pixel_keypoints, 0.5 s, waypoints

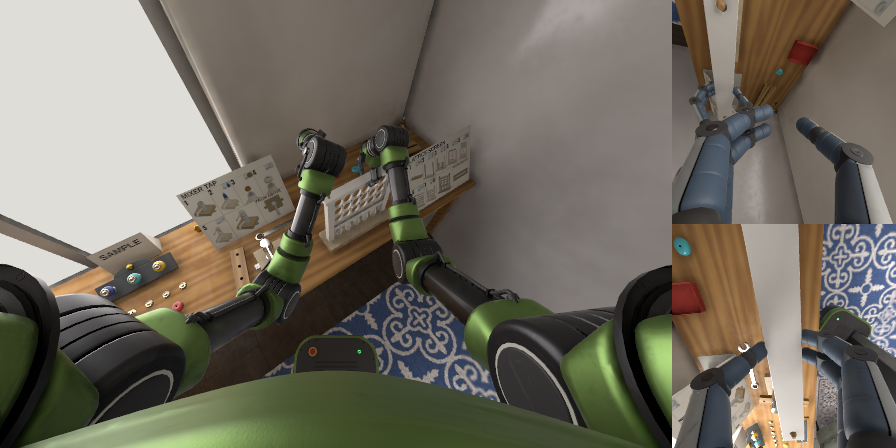R 115 -174 899, -1 51 86, 55 72 -42, 32, tips 0 -25 145, 12 24 146, -12 24 146. L -37 -227 750, 19 -15 97, -76 -64 5, 26, tips 0 22 145, 12 -20 146, -12 -21 146. Base. Head 0 60. Camera 1049, 0 -50 -87

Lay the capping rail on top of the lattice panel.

R534396510526427506533437512t500503500i500497500m500498500 L477381500481383500494398499t500500500i500500500m500500500 B500500500
